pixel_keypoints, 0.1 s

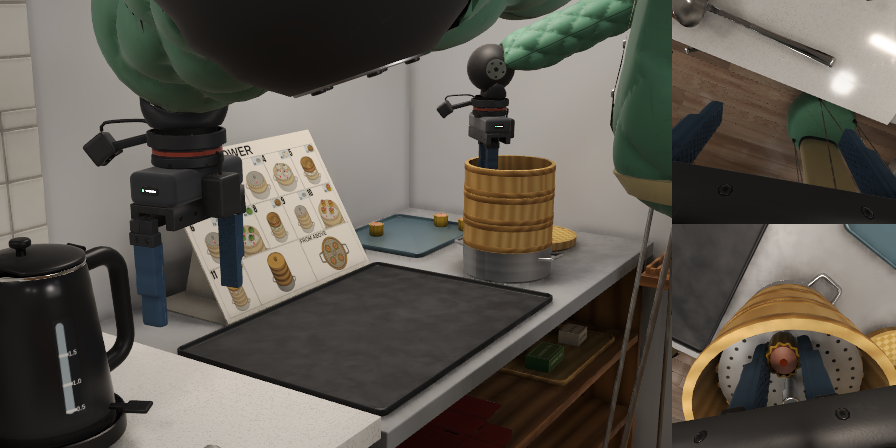R 289 -88 1723, 1 97 24, -16 -24 96, 26. L -130 63 836, 2 97 24, 45 -22 86, 110. Base. Camera 529, -1 -97 -25

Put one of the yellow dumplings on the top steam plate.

R651337500654435496645426504 L352410500 B500500500
